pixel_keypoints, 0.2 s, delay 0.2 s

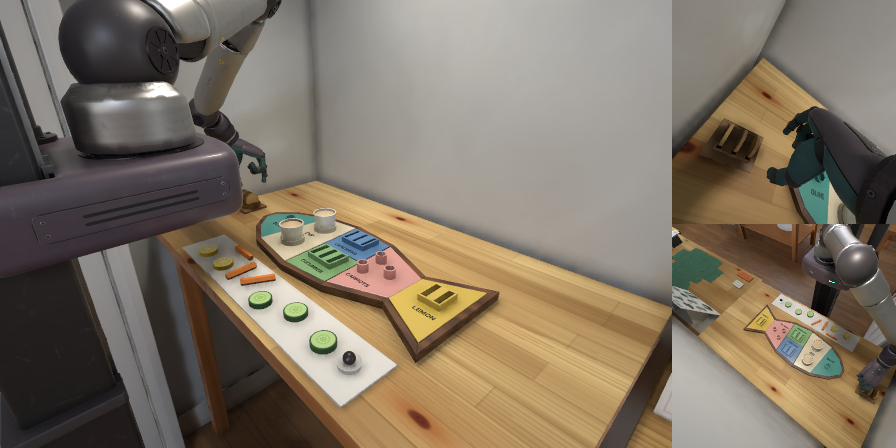R -247 -127 1075, 2 92 40, 80 -26 54, 40, tips 15 9 124, 15 84 125, 6 44 74, -10 40 66, -22 39 60. Base. Camera 413, -2 -91 -40

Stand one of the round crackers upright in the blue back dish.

R409382530406444530421438528t500500500i500500500m500500500r500500499l500500500 B500500500
